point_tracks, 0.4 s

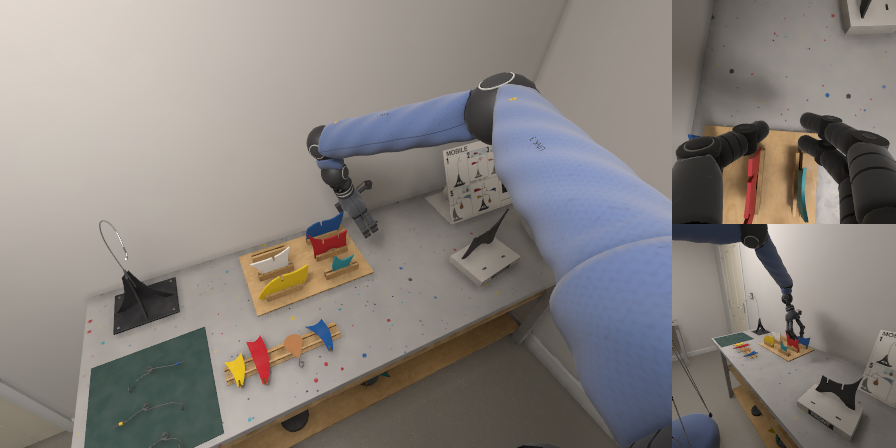R 95 1 1107, 38 55 75, 43 61 -66, 36, tips 0 -30 177, 15 28 178, -15 29 178. Base. Head -15 43. Camera 924, 0 -73 -69
0: (351.0, 202.2, 1.017)
1: (359.2, 218.3, 1.126)
2: (367.2, 228.3, 1.089)
3: (0.000, -0.030, 0.177)
4: (0.015, 0.028, 0.178)
5: (-0.015, 0.029, 0.178)
base: (0.000, 0.000, 0.000)
head: (-0.261, 0.751)

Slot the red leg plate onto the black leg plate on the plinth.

0: (317.2, 206.3, 1.026)
1: (329.4, 221.2, 1.134)
2: (336.2, 231.4, 1.097)
4: (0.015, 0.028, 0.179)
5: (-0.015, 0.028, 0.179)
